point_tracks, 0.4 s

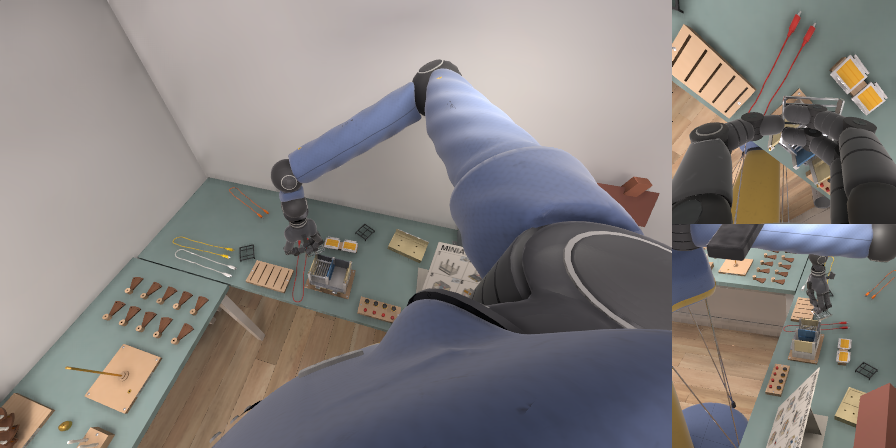R -118 101 922, 2 60 80, 90 -37 25, 0, tips 0 -11 158, 15 9 160, -15 9 160. Base. Camera 936, 0 -61 -79
0: (300.0, 231.5, 0.826)
1: (301.7, 250.3, 0.920)
2: (306.6, 248.3, 0.925)
3: (0.000, -0.011, 0.158)
4: (0.015, 0.009, 0.160)
5: (-0.015, 0.009, 0.160)
base: (0.000, 0.000, 0.000)

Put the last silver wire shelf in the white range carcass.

0: (311.8, 240.3, 0.800)
1: (313.0, 258.7, 0.894)
2: (317.0, 255.3, 0.901)
3: (0.000, -0.004, 0.153)
4: (0.015, 0.002, 0.156)
5: (-0.015, 0.002, 0.157)
